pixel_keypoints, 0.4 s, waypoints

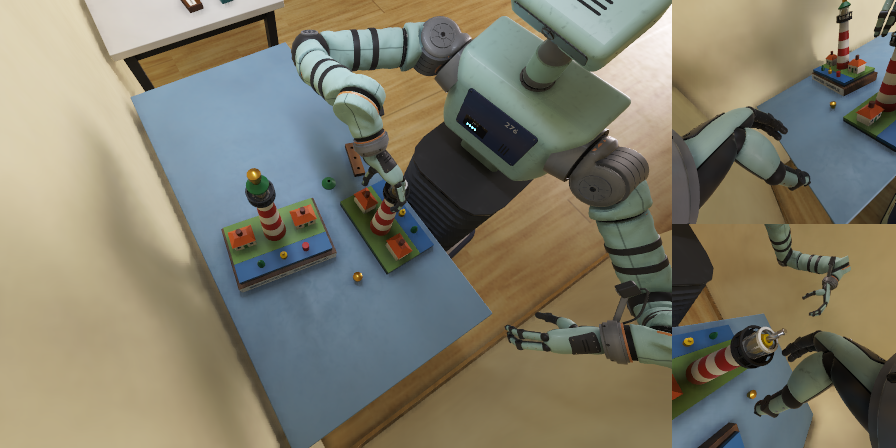R 96 -65 648, -14 51 85, 74 62 -25, 71, tips 13 -2 105, 17 81 105, 3 81 105. L 371 194 588, -22 -2 98, 92 -35 20, 59, tips 12 -4 104, 18 -76 105, 4 -75 105. Base. Camera 819, 5 -39 -92

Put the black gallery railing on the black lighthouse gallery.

R524387583502422574525456576t500505500i500496500m500498500 L751685500703634499673657501t500500500i500500500m500500500 B500500501
